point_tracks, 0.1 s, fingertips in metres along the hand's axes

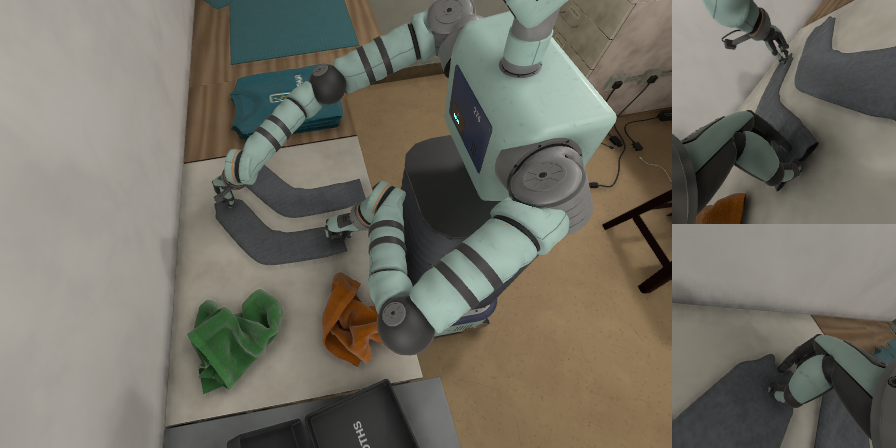R -304 -60 994, -4 67 74, -72 -54 44, 8, tips 13 26 103, 14 57 104, 5 37 58. L 5 34 918, -3 51 86, 100 -2 4, 9, tips 13 -23 103, 14 -51 103, 6 -37 58. Base. Camera 1648, -5 -51 -86
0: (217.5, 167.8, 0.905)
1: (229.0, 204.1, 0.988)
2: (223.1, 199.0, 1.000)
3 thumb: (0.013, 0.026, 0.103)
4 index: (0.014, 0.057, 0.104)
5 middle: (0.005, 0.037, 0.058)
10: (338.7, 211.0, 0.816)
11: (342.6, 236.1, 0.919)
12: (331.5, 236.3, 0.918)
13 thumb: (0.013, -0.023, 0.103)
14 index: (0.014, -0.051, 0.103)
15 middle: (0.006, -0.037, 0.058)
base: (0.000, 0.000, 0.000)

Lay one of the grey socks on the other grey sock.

0: (218.1, 169.3, 0.908)
1: (229.2, 205.0, 0.991)
2: (225.1, 201.4, 1.001)
3 thumb: (0.014, 0.032, 0.102)
4 index: (0.015, 0.047, 0.103)
5 middle: (0.005, 0.037, 0.055)
10: (338.1, 212.2, 0.818)
11: (339.9, 237.2, 0.922)
12: (332.2, 237.3, 0.921)
13 thumb: (0.014, -0.033, 0.101)
14 index: (0.014, -0.046, 0.102)
15 middle: (0.006, -0.037, 0.056)
